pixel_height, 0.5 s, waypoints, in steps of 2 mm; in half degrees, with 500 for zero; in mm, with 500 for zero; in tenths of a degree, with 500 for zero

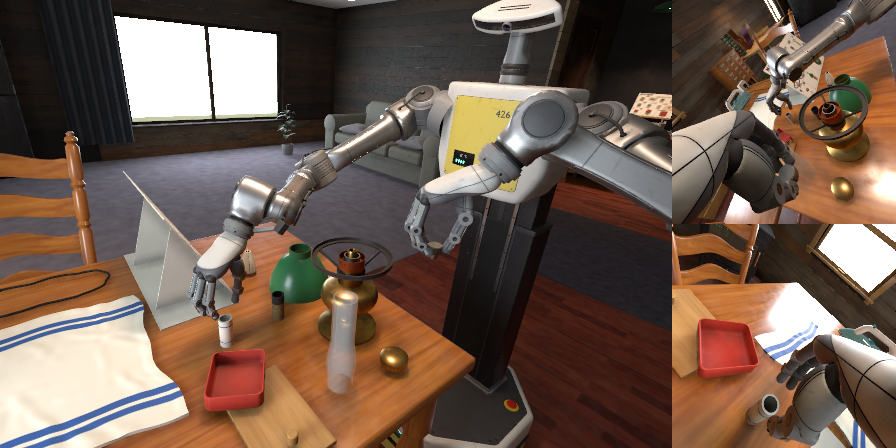R -210 461 617, 1 100 0, -58 1 -82, 43, tips 14 21 134, 25 81 136, 7 81 135, -11 81 132. L 180 258 533, 0 100 0, 98 0 -19, 19, tips 16 -34 134, 25 -68 135, 6 -68 136, -11 -63 132. Base. Camera 1317, 2 40 92, 100 -5 0

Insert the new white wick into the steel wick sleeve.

R224311419500500500495t500501500i500498500m500498500r500498500 L435243529500500500485t497487496i498510497m500504499 B500500500
